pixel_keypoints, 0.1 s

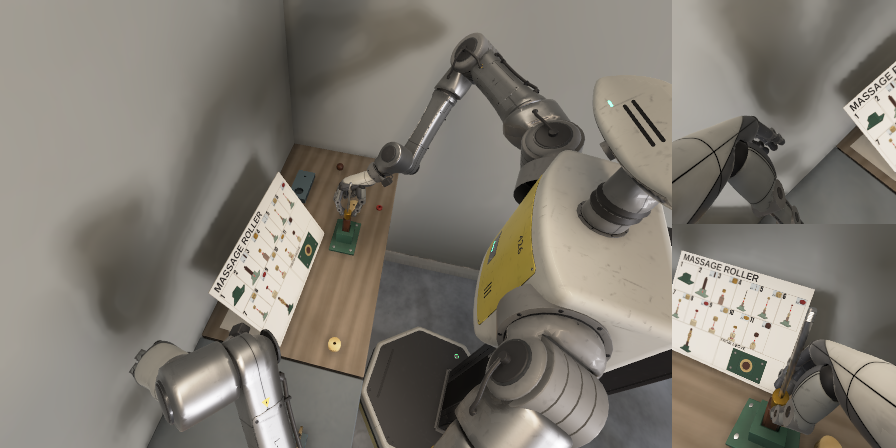R 39 -42 1079, -13 83 54, -96 -24 14, 22, tips 15 30 134, 26 68 135, 7 68 136, -11 47 60. L -267 267 590, -4 60 80, 92 34 -21, 104, tips 9 10 133, 25 -112 135, 7 -113 135, -11 -113 131. Base. Camera 982, 4 -60 -80

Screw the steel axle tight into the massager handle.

R513429502519480504503479497t500497500i500503500m500503500r500500500 L325692501380744501323699501 B500500500
